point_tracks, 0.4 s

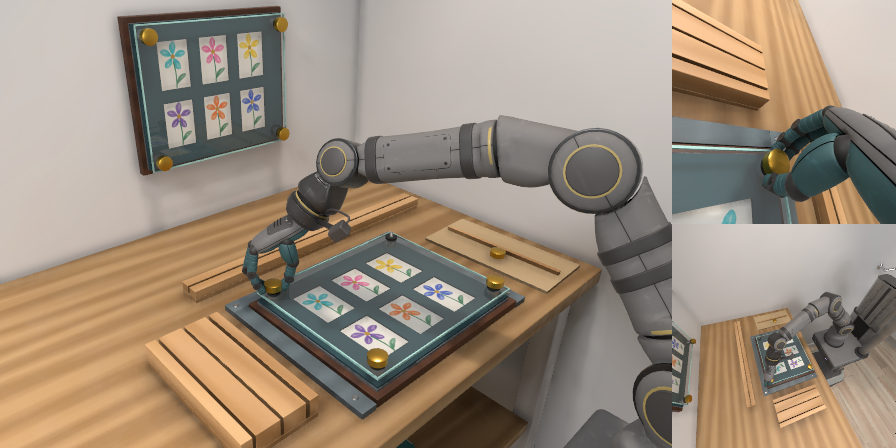R -94 91 833, -1 89 46, -100 1 -3, 19, tips 10 23 104, 20 55 105, 6 54 104. Base. Camera 511, 2 -89 -45
0: (268.4, 211.9, 0.778)
1: (285.0, 283.7, 0.834)
2: (259.1, 284.0, 0.833)
3: (0.010, 0.023, 0.104)
4: (0.020, 0.055, 0.105)
5: (0.006, 0.054, 0.104)
base: (0.000, 0.000, 0.000)

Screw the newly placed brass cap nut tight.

0: (269.4, 211.7, 0.777)
1: (277.4, 287.0, 0.825)
2: (267.4, 280.6, 0.840)
3: (0.014, 0.036, 0.101)
4: (0.019, 0.050, 0.104)
5: (0.005, 0.050, 0.103)
